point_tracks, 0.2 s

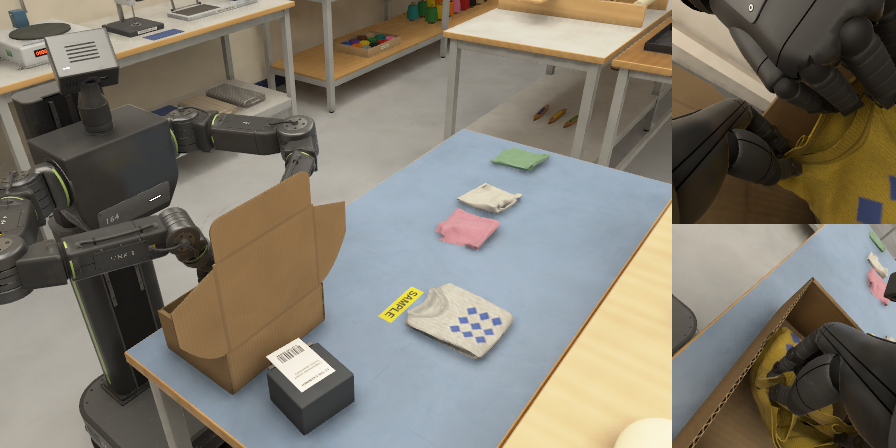R -258 145 1237, -10 91 40, 64 -25 73, 0, tips 12 31 103, 21 42 105, 3 46 105, -11 39 102, -23 40 92. L -179 179 1177, 3 95 30, 64 -25 73, 1, tips 13 -30 105, 18 -43 106, 6 -43 107, -11 -38 102, -23 -39 92. Base. Camera 882, -4 -84 -55
0: (213.0, 240.6, 1.189)
1: (208.4, 293.7, 1.229)
2: (216.1, 290.4, 1.244)
3: (0.012, 0.031, 0.103)
4: (0.021, 0.042, 0.105)
5: (0.003, 0.046, 0.105)
6: (-0.011, 0.039, 0.102)
7: (-0.023, 0.040, 0.092)
10: (240.6, 256.5, 1.141)
11: (249.4, 310.8, 1.185)
12: (241.7, 314.5, 1.170)
13: (0.013, -0.030, 0.105)
14: (0.018, -0.043, 0.106)
15: (0.006, -0.043, 0.107)
16: (-0.011, -0.038, 0.102)
17: (-0.023, -0.039, 0.092)
base: (0.000, 0.000, 0.000)

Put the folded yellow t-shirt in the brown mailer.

0: (207.9, 254.4, 1.190)
1: (201.0, 307.6, 1.226)
2: (208.6, 304.7, 1.241)
3: (0.015, 0.053, 0.094)
4: (0.016, 0.030, 0.100)
5: (0.004, 0.039, 0.102)
6: (-0.011, 0.038, 0.102)
7: (-0.024, 0.040, 0.092)
10: (236.4, 270.6, 1.144)
11: (242.8, 325.5, 1.183)
12: (235.2, 328.9, 1.168)
13: (0.016, -0.059, 0.093)
14: (0.016, -0.027, 0.099)
15: (0.004, -0.033, 0.101)
17: (-0.023, -0.040, 0.092)
